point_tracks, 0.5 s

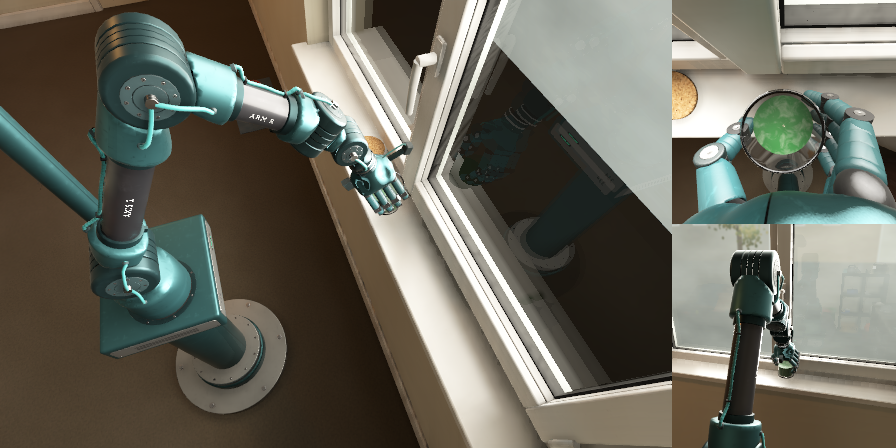R 128 -84 914, 45 32 84, 33 81 -48, 71, tips 0 -47 144, 35 29 146, 12 42 147, -12 43 147, -35 35 146. Camera 851, -1 -50 -86
0: (368.2, 168.9, 0.813)
1: (378.7, 176.4, 0.936)
2: (392.9, 204.0, 0.892)
3: (0.000, -0.047, 0.144)
4: (0.035, 0.029, 0.146)
5: (0.012, 0.042, 0.147)
6: (-0.012, 0.043, 0.147)
7: (-0.035, 0.035, 0.146)

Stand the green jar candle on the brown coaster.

0: (355.7, 138.0, 0.860)
1: (367.4, 150.2, 0.980)
2: (379.4, 170.7, 0.944)
3: (0.000, -0.010, 0.135)
4: (0.035, 0.022, 0.145)
5: (0.012, 0.020, 0.144)
6: (-0.012, 0.021, 0.144)
7: (-0.035, 0.020, 0.143)
